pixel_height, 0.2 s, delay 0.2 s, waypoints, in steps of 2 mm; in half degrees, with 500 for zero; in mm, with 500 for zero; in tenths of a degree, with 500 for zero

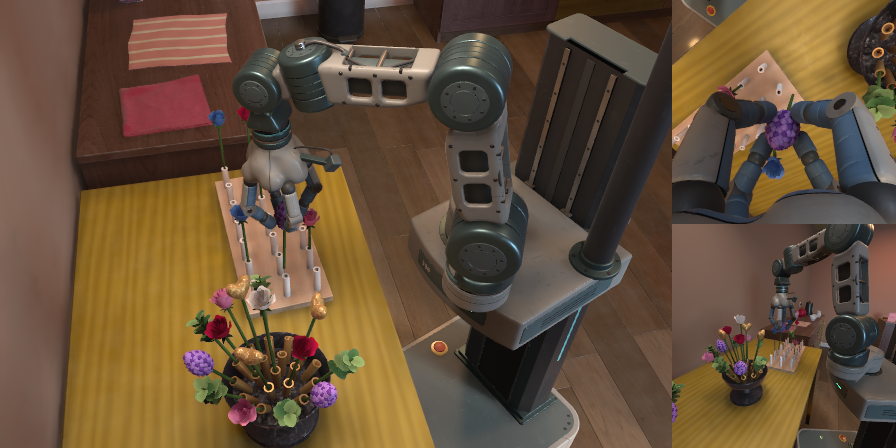R -83 797 806, 6 100 -2, -91 5 -40, 29, tips 0 -23 157, 23 0 157, 0 25 158, -27 0 157. Base. Camera 1847, 0 71 70, 100 0 0

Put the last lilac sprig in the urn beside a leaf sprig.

R291214533486490506485t500511495i486500494m500484493r515500494 B500500500
